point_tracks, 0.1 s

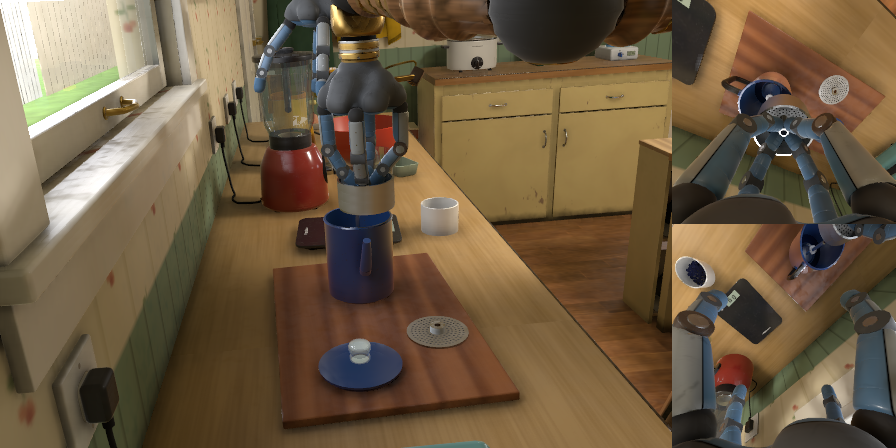R -31 -256 1177, -4 97 23, -100 -2 -8, 195, tips 0 -110 179, 109 0 179, 0 109 179, -109 0 179. L 46 -71 987, 6 94 34, 98 0 -19, 9, tips 0 14 178, 14 0 178, 0 -14 178, -14 0 179. Camera 504, -6 -94 -35
0: (320.6, 17.9, 1.150)
1: (375.6, 87.8, 1.186)
2: (260.0, 82.9, 1.169)
3: (0.000, -0.110, 0.179)
4: (0.109, 0.000, 0.179)
5: (0.000, 0.109, 0.179)
6: (-0.109, 0.000, 0.179)
10: (360.6, 100.0, 0.946)
11: (373.6, 177.1, 0.984)
12: (355.3, 177.3, 0.990)
13: (0.000, 0.014, 0.178)
14: (0.014, 0.000, 0.178)
15: (0.000, -0.014, 0.178)
16: (-0.014, 0.000, 0.179)

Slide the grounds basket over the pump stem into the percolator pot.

0: (321.1, 18.5, 1.149)
1: (376.0, 88.4, 1.186)
2: (260.4, 83.5, 1.169)
10: (355.3, 101.1, 0.968)
11: (364.9, 176.5, 1.008)
12: (352.5, 176.5, 1.012)
13: (0.000, 0.005, 0.173)
14: (0.002, 0.000, 0.171)
15: (0.000, -0.002, 0.171)
16: (0.000, 0.000, 0.171)
